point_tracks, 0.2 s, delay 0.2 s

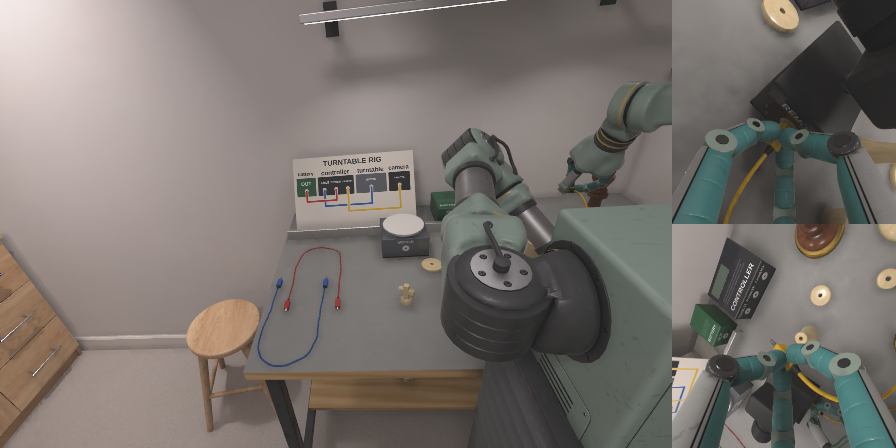R 553 -89 771, 12 48 87, 0 88 -48, 4, tips 0 -6 143, 11 4 145, -11 5 145. L 398 150 806, -12 25 96, 8 -96 26, 3, tips 0 3 141, 11 -6 145, -12 -6 145. Base. Camera 629, -10 -85 -51
0: (600.1, 151.0, 0.667)
1: (568.5, 181.2, 0.777)
2: (572.0, 189.4, 0.765)
3: (0.000, -0.006, 0.143)
4: (0.011, 0.004, 0.145)
5: (-0.011, 0.005, 0.145)
10: (530.7, 280.0, 0.691)
11: (496.7, 279.2, 0.809)
12: (497.1, 288.7, 0.803)
13: (0.000, 0.003, 0.141)
14: (0.011, -0.006, 0.145)
15: (-0.012, -0.006, 0.145)
base: (0.000, 0.000, 0.000)

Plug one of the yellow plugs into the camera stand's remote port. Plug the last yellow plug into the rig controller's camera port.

0: (599.8, 151.1, 0.667)
1: (567.3, 178.9, 0.781)
2: (572.8, 192.0, 0.762)
4: (-0.022, -0.003, 0.121)
5: (0.022, -0.002, 0.121)
10: (528.4, 277.9, 0.697)
11: (494.9, 275.5, 0.817)
12: (495.4, 287.7, 0.809)
13: (0.000, -0.004, 0.136)
14: (-0.016, 0.008, 0.125)
15: (0.015, 0.008, 0.125)
